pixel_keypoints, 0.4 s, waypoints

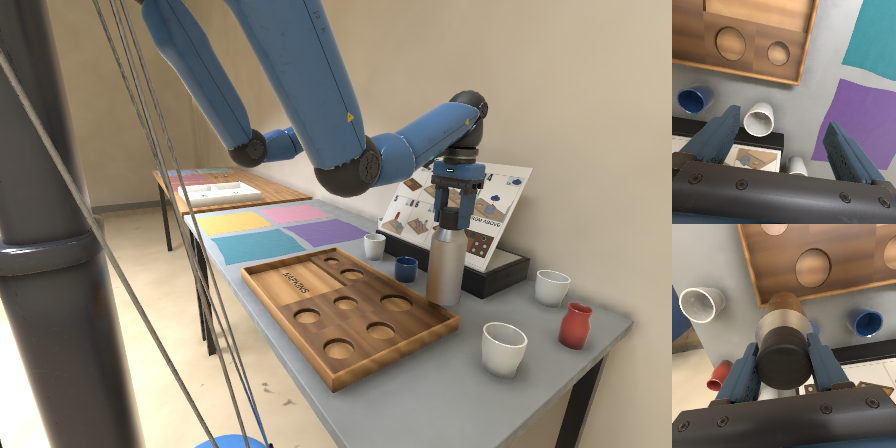R 252 -10 691, -2 96 29, -55 -26 80, 51. L 27 -116 1001, -2 96 30, -55 -26 80, 94. Base. Camera 1233, 2 -95 -30

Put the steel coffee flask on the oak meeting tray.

R588409524593495530572485517 L509386500498440500518449500 B500500500
